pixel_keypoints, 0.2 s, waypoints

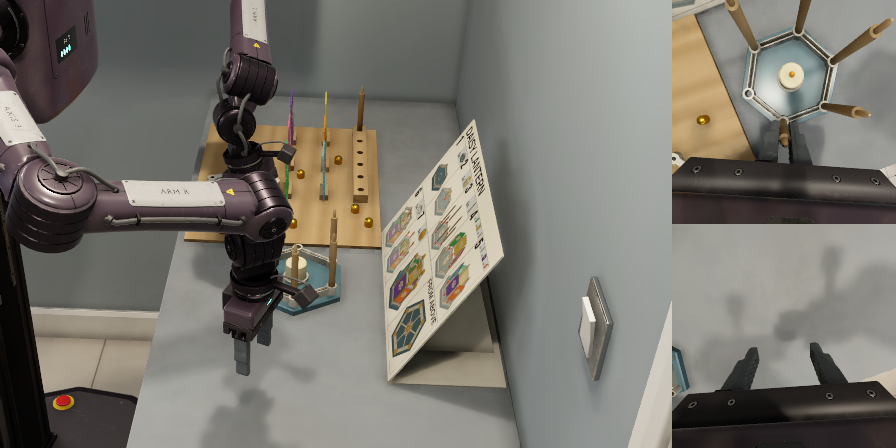R -126 195 1525, -5 82 57, -37 51 -77, 64. L -134 4 1799, 19 87 46, -44 49 -75, 11. Base. Camera 1123, 4 -82 -57

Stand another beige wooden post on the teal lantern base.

R418597500429664500405714500 L410414500418514495433492505
